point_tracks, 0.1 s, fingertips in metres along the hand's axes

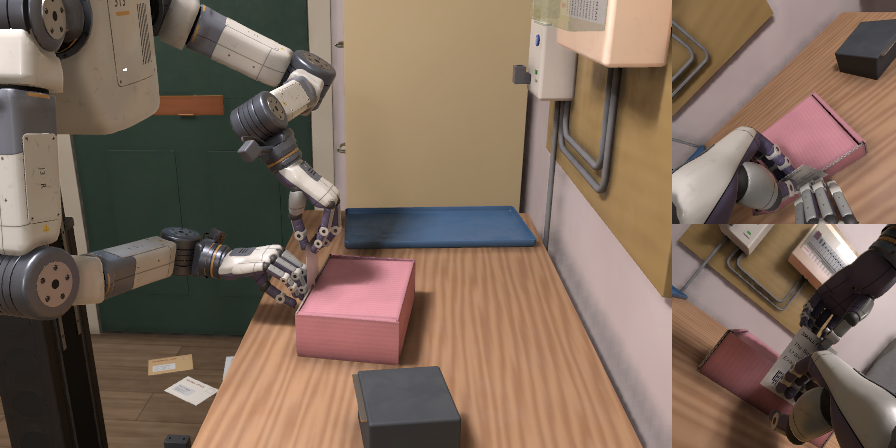R -66 123 1198, 67 73 12, 71 -59 -38, 22, tips 15 28 124, 21 65 126, 4 66 125, -12 66 122, -28 68 109. L -41 32 1150, -8 93 35, -97 -15 17, 3, tips 15 -37 124, 21 -55 126, 4 -56 125, -12 -54 122, -27 -53 109. Base. Camera 1331, -2 -94 -34
0: (249.6, 243.7, 1.183)
1: (288.5, 300.5, 1.205)
2: (305.2, 287.2, 1.190)
3 thumb: (0.015, 0.028, 0.124)
4 index: (0.021, 0.065, 0.126)
5 middle: (0.004, 0.066, 0.125)
6 ring: (-0.012, 0.066, 0.122)
7 little: (-0.028, 0.068, 0.109)
10: (315.3, 173.7, 1.107)
11: (303.7, 241.4, 1.152)
12: (317.0, 243.5, 1.148)
13 thumb: (0.015, -0.037, 0.124)
14 index: (0.021, -0.055, 0.126)
15 middle: (0.004, -0.056, 0.125)
16 ring: (-0.012, -0.054, 0.122)
17 little: (-0.027, -0.053, 0.109)
base: (0.000, 0.000, 0.000)

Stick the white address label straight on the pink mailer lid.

0: (247.6, 243.4, 1.183)
1: (286.4, 300.3, 1.205)
2: (303.3, 286.9, 1.190)
4 index: (0.022, 0.066, 0.125)
6 ring: (-0.012, 0.066, 0.121)
7 little: (-0.027, 0.068, 0.109)
10: (315.5, 173.9, 1.107)
11: (304.7, 241.7, 1.151)
12: (316.3, 243.5, 1.148)
13 thumb: (0.015, -0.043, 0.124)
14 index: (0.021, -0.051, 0.126)
15 middle: (0.004, -0.051, 0.125)
16 ring: (-0.012, -0.051, 0.122)
